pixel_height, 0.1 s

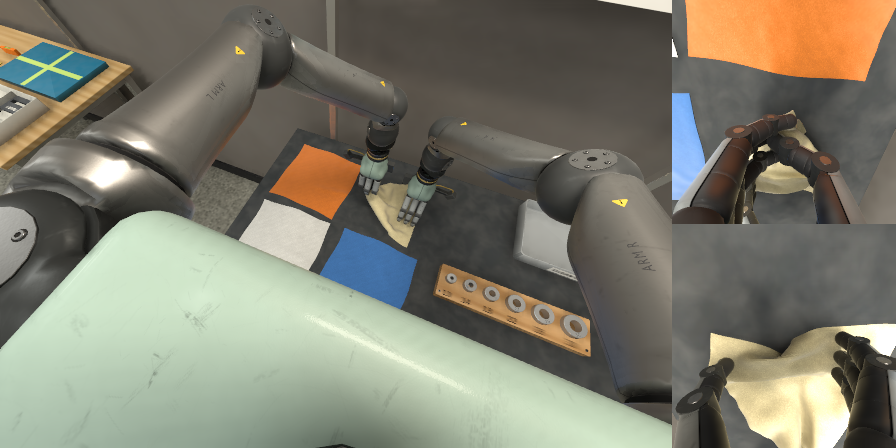R 253 716 424, -1 100 -1, -39 -2 -92, 116, tips 0 -68 145, 23 65 147, 0 65 147, -23 64 147. L 112 670 471, 0 100 1, 40 -1 92, 0, tips 0 -9 139, 23 4 142, 0 -19 147, -23 -6 143. Base. Camera 739, 0 90 44, 100 0 0

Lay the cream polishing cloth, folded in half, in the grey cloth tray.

R411203035500500500482t500508501i500490500m500489500r500490500 L369185068500500500501t500493496i500500500m500513496r500500500 B500500500
